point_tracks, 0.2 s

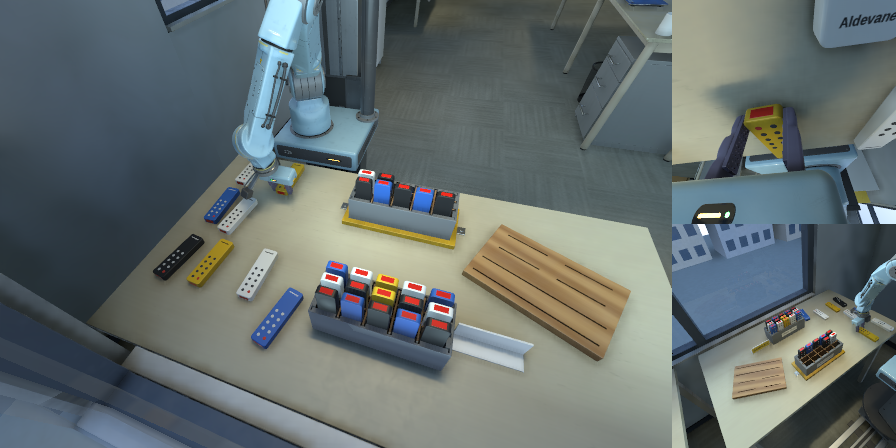R -180 -111 915, 13 49 86, -94 -22 26, 39. Base. Camera 624, -5 -66 -75
0: (262.0, 159.5, 0.811)
1: (284.0, 188.1, 0.907)
2: (266.7, 184.4, 0.922)
base: (0.000, 0.000, 0.000)

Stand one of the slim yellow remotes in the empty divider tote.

0: (261.9, 155.1, 0.802)
1: (278.3, 183.8, 0.901)
2: (272.4, 182.6, 0.907)
